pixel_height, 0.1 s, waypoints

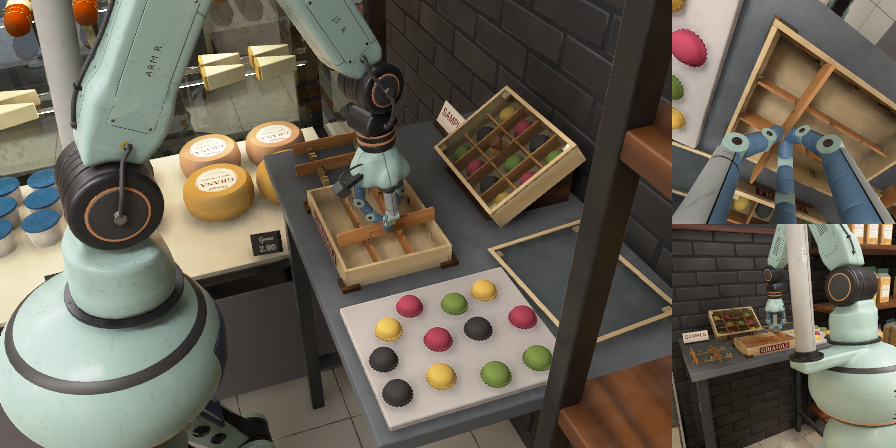R 39 673 870, 7 100 -1, -29 3 96, 0, tips 0 -9 146, 5 5 146, -5 5 146. Base. Camera 732, -4 61 79, 100 7 0

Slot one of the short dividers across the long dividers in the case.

R384225047500500500531t500526482i471481474m528482473 B500500500
